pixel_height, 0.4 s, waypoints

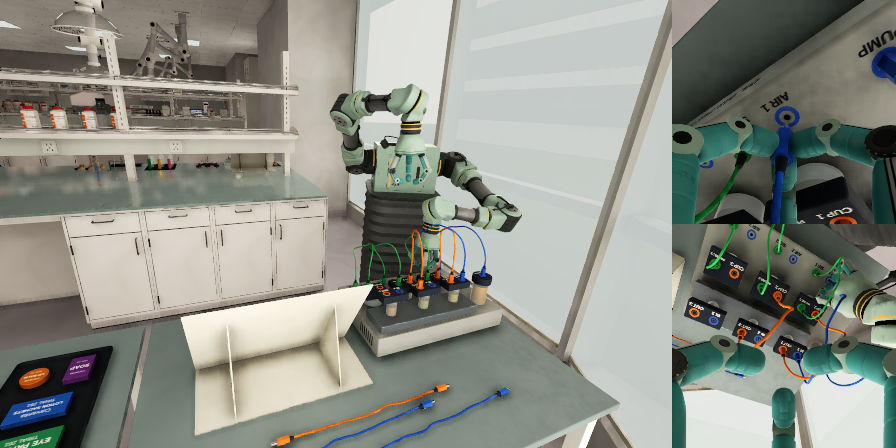R 233 207 999, 8 100 3, 94 -8 34, 30, tips 0 -23 132, 20 12 133, -20 11 133. L 341 556 1102, -11 99 -8, 95 13 28, 8, tips 0 13 132, 12 -6 132, -8 -5 132. Base. Camera 658, 1 33 94, 100 -4 0

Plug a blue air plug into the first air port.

R408182451500500500499t500500500i500500500m500500500 L420272090502500499492t500490493i484508488m516509487 B500500500
